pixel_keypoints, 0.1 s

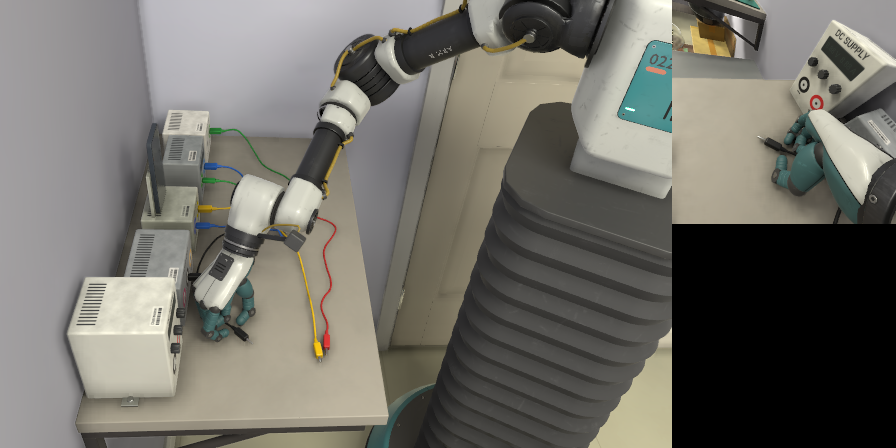R -171 178 987, 6 83 55, -65 45 -61, 9, tips 18 30 106, 18 64 108, 6 43 74, -10 40 66, -21 39 59. Base. Camera 786, 9 -76 -65

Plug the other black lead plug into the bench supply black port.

R384574502402653501392665504t500503501i500498501m500501500r500500500l500500500 B500500500
